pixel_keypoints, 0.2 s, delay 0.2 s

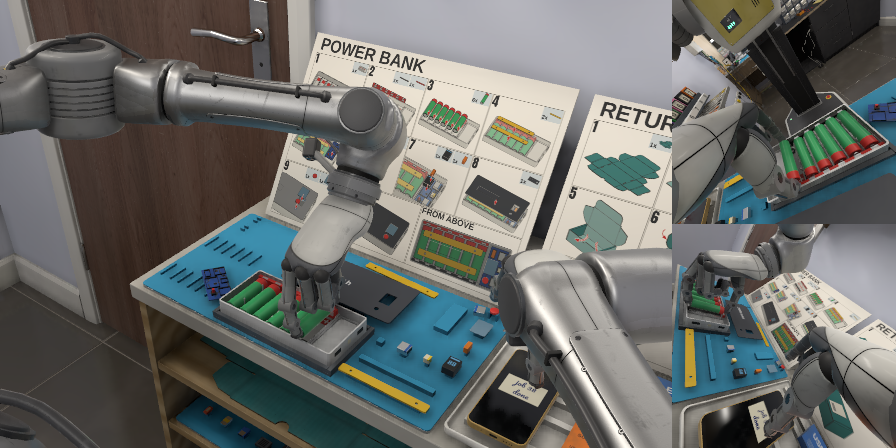R 197 120 787, -4 68 73, -16 -73 67, 67, tips 9 -7 134, 16 107 136, 7 47 80, -11 44 72. L -28 107 873, -1 85 53, 53 -44 72, 41, tips 12 -11 134, 17 -88 136, 7 -48 68, -11 -47 60. Base. Camera 604, 0 -85 -53

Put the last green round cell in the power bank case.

R696555499681703503660618494t502510500i500494500m500500501r500500500 L475506500491607502461649498t500501500i500499500m500500500r500501500 B500500500
